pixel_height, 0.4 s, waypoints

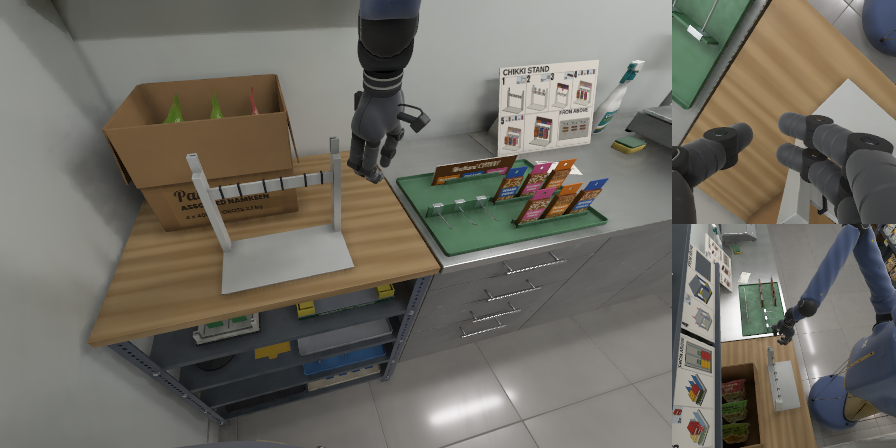R 79 325 495, 5 98 19, -64 18 -75, 22, tips 0 -40 177, 15 4 174, -15 4 174. Base. Camera 553, 0 70 72, 100 0 0

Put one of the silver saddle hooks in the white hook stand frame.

R414179177507450494499t500500500i500500500m500500500 B500500500
